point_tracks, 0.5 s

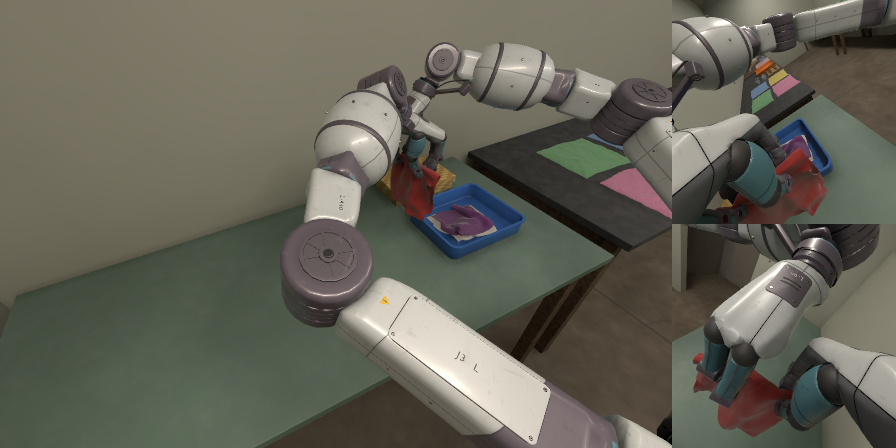R 183 -192 908, 5 76 65, -91 31 -29, 0, tips 22 48 152, 29 68 154, 5 68 154. L 224 -138 839, 6 76 65, -90 32 -29, 1, tips 23 -50 151, 30 -71 154, 6 -71 154. Base. Camera 773, -5 -76 -65
0: (403.2, 113.8, 0.830)
1: (402.6, 154.4, 0.911)
2: (396.6, 156.1, 0.905)
3: (0.022, 0.048, 0.152)
4: (0.029, 0.068, 0.154)
5: (0.005, 0.068, 0.154)
10: (426.5, 127.0, 0.760)
11: (417.4, 171.6, 0.836)
12: (423.9, 169.5, 0.842)
13: (0.023, -0.050, 0.151)
14: (0.030, -0.071, 0.154)
15: (0.006, -0.071, 0.154)
base: (0.000, 0.000, 0.000)

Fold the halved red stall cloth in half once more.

0: (372.7, 114.3, 0.796)
1: (374.6, 156.4, 0.877)
2: (368.2, 158.3, 0.871)
3: (0.024, 0.068, 0.145)
4: (0.029, 0.054, 0.148)
5: (0.006, 0.063, 0.151)
10: (394.3, 128.2, 0.727)
11: (387.8, 174.6, 0.802)
12: (394.6, 172.5, 0.808)
13: (0.024, -0.065, 0.145)
14: (0.029, -0.059, 0.149)
15: (0.007, -0.065, 0.151)
